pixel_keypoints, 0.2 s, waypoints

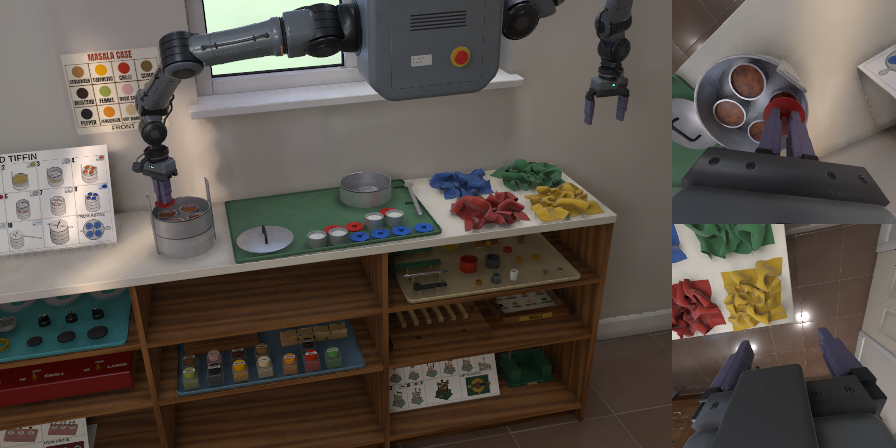R 805 -318 2088, 4 89 45, 98 -14 17, 94. L -501 -75 2030, 4 89 45, -83 -22 52, 14. Base. Camera 1822, -4 -89 -45

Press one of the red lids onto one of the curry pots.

R771282500 L323409503328465501332467504 B500500500
